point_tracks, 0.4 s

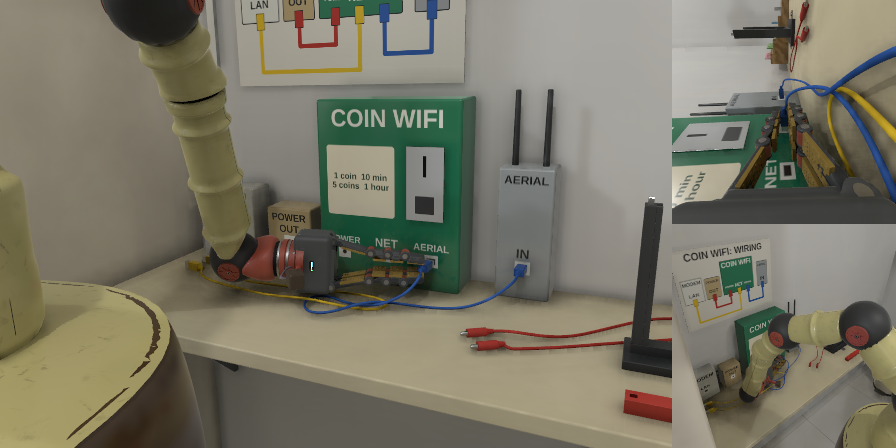R 115 65 912, 99 5 -13, -2 97 25, 12. Camera 350, -3 -97 -25
0: (332.7, 261.2, 0.928)
1: (411.1, 255.7, 0.908)
2: (410.1, 275.7, 0.916)

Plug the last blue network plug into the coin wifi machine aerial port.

0: (334.2, 260.1, 0.931)
1: (412.2, 258.4, 0.913)
2: (411.5, 270.9, 0.918)
